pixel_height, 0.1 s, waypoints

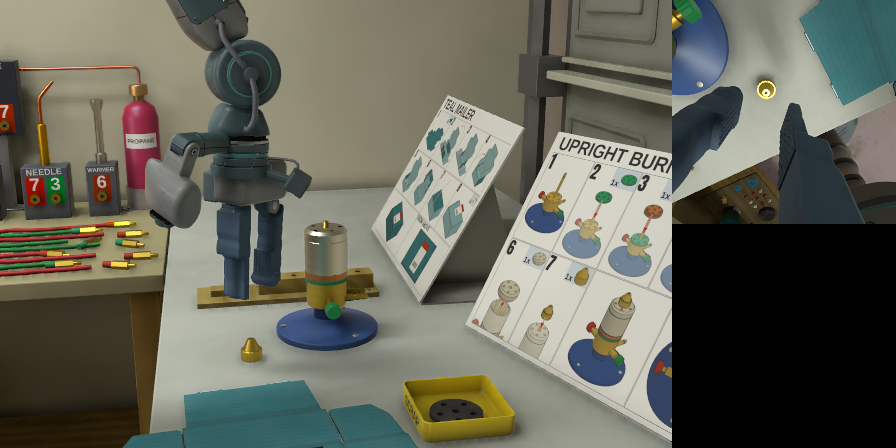R -117 328 924, -5 100 -6, -57 -8 -82, 38. Base. Camera 427, 0 26 96, 100 1 0

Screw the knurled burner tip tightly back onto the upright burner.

R241323051500493500500
